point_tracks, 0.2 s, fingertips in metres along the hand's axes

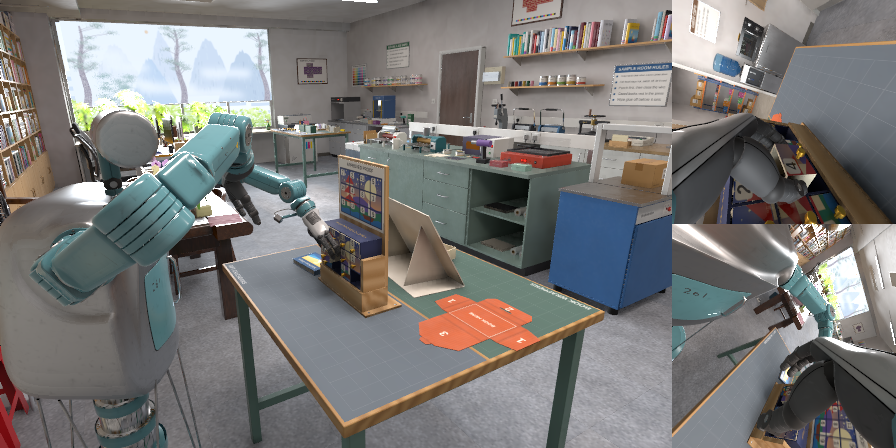R -192 -22 927, 32 84 44, -48 -26 84, 68, tips 15 5 125, 21 88 125, 4 88 126. L -22 86 1311, 40 80 45, -46 -25 85, 48, tips 16 -15 124, 21 -78 125, 4 -78 125. Base. Camera 628, -3 -95 -30
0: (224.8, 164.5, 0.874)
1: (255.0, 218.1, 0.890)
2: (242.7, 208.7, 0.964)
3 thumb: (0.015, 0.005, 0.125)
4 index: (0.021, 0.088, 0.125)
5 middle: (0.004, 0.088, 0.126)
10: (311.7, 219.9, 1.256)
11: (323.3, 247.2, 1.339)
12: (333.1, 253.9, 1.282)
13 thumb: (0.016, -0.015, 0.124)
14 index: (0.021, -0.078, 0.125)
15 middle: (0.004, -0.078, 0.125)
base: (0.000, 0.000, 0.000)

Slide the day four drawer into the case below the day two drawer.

0: (224.8, 164.7, 0.874)
1: (255.0, 218.3, 0.890)
2: (242.6, 208.8, 0.964)
3 thumb: (0.015, 0.004, 0.125)
10: (311.7, 219.9, 1.256)
11: (323.4, 247.3, 1.339)
12: (332.9, 253.7, 1.282)
13 thumb: (0.016, -0.014, 0.124)
